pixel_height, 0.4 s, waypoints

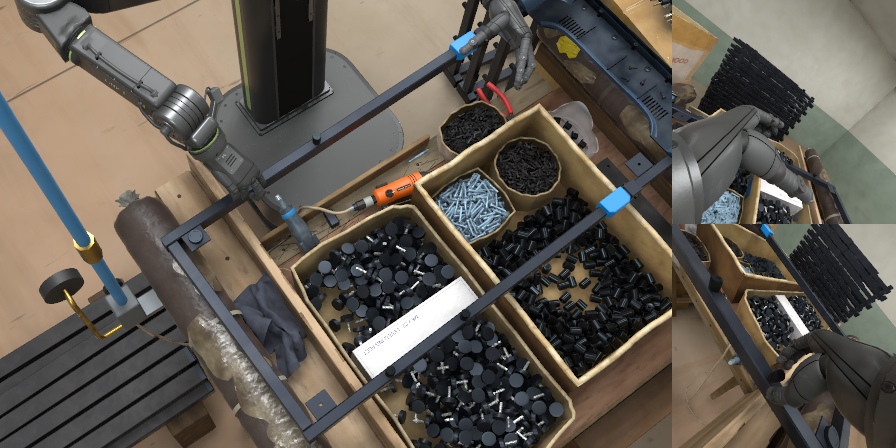R -117 1381 651, 0 100 0, 85 0 -53, 33, tips 12 17 105, 20 62 106, 6 62 105, -8 34 54, -18 33 49. L 286 1170 769, -54 16 -82, -83 2 55, 81, tips 13 10 103, 18 -89 104, 3 -89 105, -11 -90 102, -24 -88 86. Camera 1590, 3 92 39, 100 -3 0

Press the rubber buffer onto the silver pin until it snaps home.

R245182228500500499501t500499500i500500500m500500500r500500502l500500501 L492063420
